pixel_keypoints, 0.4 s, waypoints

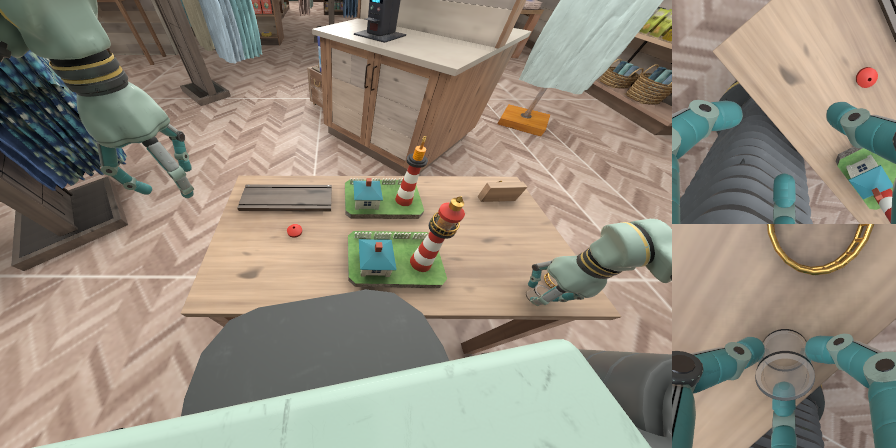R 535 180 585, 0 62 79, 14 78 -61, 35, tips 0 -25 147, 23 13 147, -22 13 148. L -288 -77 392, -1 62 78, 11 -78 62, 68, tips 0 42 147, 37 -21 147, -37 -21 147. Base. Camera 1340, 0 -62 -79

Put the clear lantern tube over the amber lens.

R742569492698590485709611502t500511495i487492493m514492493 L285329499348411495322459504t500500500i500500500m500500500 B500500500
